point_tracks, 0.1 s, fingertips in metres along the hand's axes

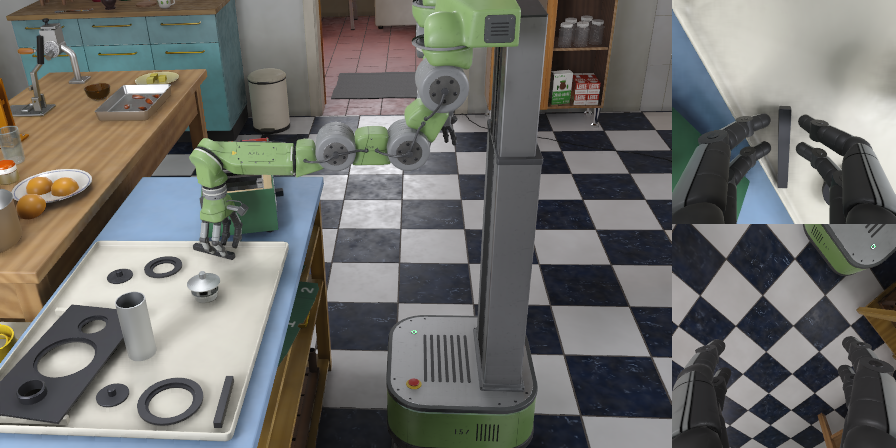R 362 -279 2563, 5 87 49, -76 35 -55, 126, tips 18 -74 147, 18 74 147, -18 74 147, -18 -74 147. L -292 58 1846, 6 87 49, -47 46 -75, 30, tips 18 23 147, 18 -23 147, -18 -23 147, -18 23 147. Base. Camera 1756, -5 -87 -49
0: (436.1, 114.1, 2.505)
1: (449.2, 139.8, 2.603)
2: (421.6, 151.7, 2.523)
3 thumb: (0.018, -0.074, 0.147)
4 index: (0.018, 0.074, 0.147)
5 middle: (-0.018, 0.074, 0.147)
6 ring: (-0.018, -0.074, 0.147)
10: (216.1, 204.4, 1.787)
11: (216.8, 249.9, 1.827)
12: (228.3, 240.6, 1.865)
13 thumb: (0.018, 0.023, 0.147)
14 index: (0.018, -0.023, 0.147)
15 middle: (-0.018, -0.023, 0.147)
16 ring: (-0.018, 0.023, 0.147)
base: (0.000, 0.000, 0.000)

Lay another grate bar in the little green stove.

0: (436.2, 114.1, 2.504)
1: (449.2, 139.8, 2.603)
2: (421.6, 151.7, 2.523)
10: (216.9, 208.3, 1.793)
11: (217.4, 253.7, 1.833)
12: (229.0, 244.3, 1.871)
14 index: (0.018, -0.023, 0.146)
16 ring: (-0.018, 0.023, 0.146)
